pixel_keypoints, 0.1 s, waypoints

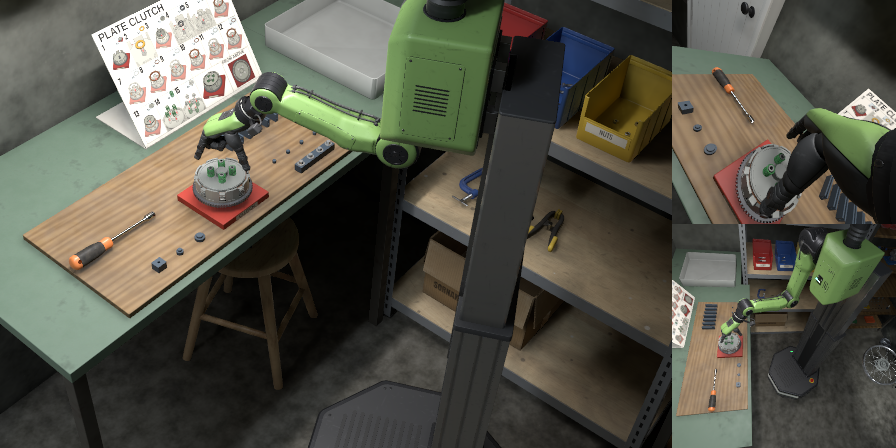R -251 -140 2045, -5 72 69, -96 -22 17, 69, tips 15 -10 124, 15 104 124, 6 44 74, -10 41 66. Base. Camera 2317, 4 -73 -69

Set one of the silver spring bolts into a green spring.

R385338501407411501367397502t500504500i500498500m500500500r500500500
